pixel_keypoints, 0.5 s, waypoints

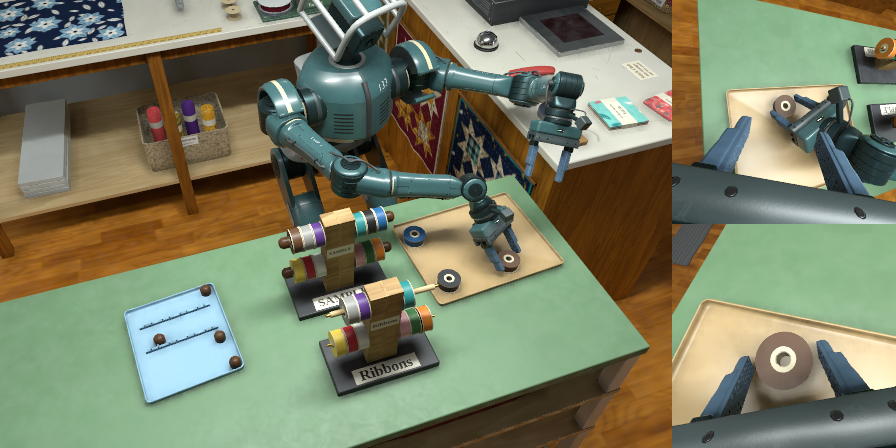R 433 84 1550, 49 83 26, -67 55 -50, 69. L 497 -119 1466, -18 96 20, -97 -15 -17, 69. Base. Camera 1219, -1 -69 -73

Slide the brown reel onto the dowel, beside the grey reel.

R649489500676536497662560503 B500500500
